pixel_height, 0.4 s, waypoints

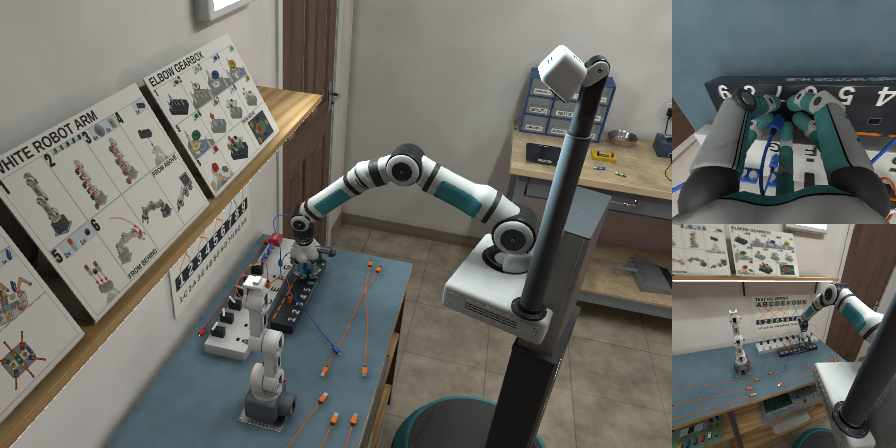R -39 1227 1639, 9 98 17, -95 14 -27, 24, tips 0 -20 146, 19 -6 147, 12 15 146, -9 19 146, -20 -8 147. Base. Camera 1289, 3 53 85, 100 -5 0

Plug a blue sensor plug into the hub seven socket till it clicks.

R308271062500500500513t500494501i506497500m504506500r488504500l491501499 B500500500
